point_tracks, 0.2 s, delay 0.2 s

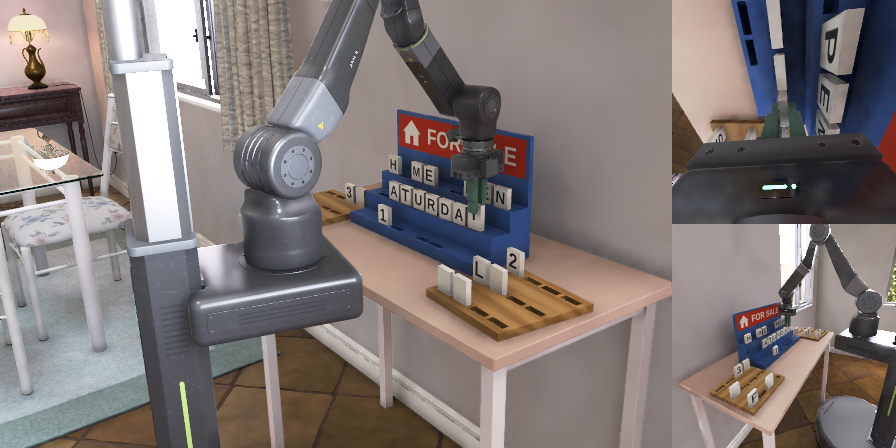R 306 -37 1548, 5 94 33, 84 -21 49, 11. Base. Camera 1391, -5 -94 -33
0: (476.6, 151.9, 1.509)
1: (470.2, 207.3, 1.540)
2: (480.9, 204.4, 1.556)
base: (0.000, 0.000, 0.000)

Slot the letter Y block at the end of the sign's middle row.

0: (476.6, 158.8, 1.513)
1: (472.2, 213.3, 1.548)
2: (479.1, 211.4, 1.558)
